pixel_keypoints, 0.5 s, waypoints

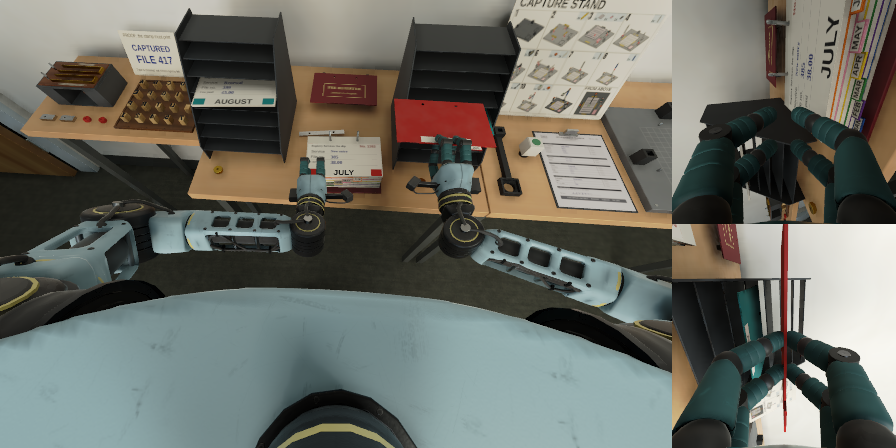R 242 -177 522, 7 -91 40, 1 -40 -91, 0, tips 19 -5 130, 19 7 131, -19 7 131, -19 -6 130. L -54 -143 601, 0 -74 68, 0 68 74, 12, tips 19 14 131, 19 -14 131, -19 -14 131, -19 15 131. Base. Head 4 67. Camera 614, 0 -39 -92

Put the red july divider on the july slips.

R518468589518404574518396576t500516492i500474484m500475484r500523486 L393396501408366499404343487t500500500i500499500m500500500r500500500 B500500500
